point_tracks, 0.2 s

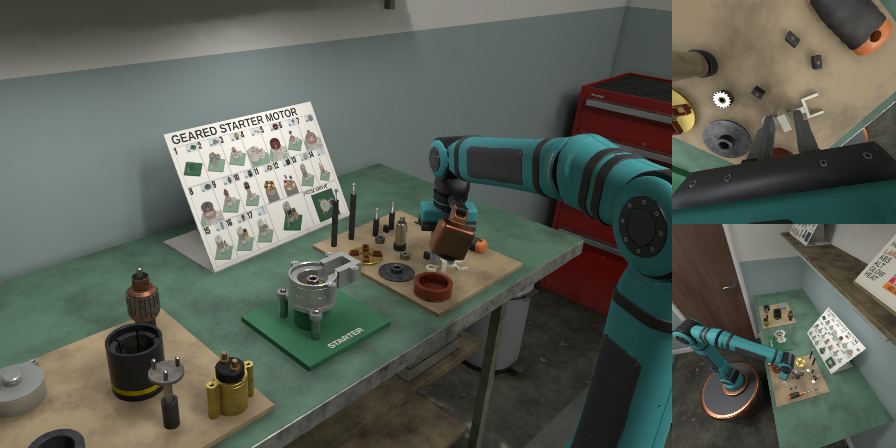R 225 71 1288, -3 90 44, 100 1 6, 27. Base. Camera 654, 4 -90 -44
0: (447.8, 204.8, 1.236)
1: (430.6, 256.5, 1.287)
2: (452.3, 256.6, 1.289)
base: (0.000, 0.000, 0.000)

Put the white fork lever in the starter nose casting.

0: (447.9, 205.8, 1.237)
1: (430.5, 257.3, 1.288)
2: (452.3, 257.5, 1.291)
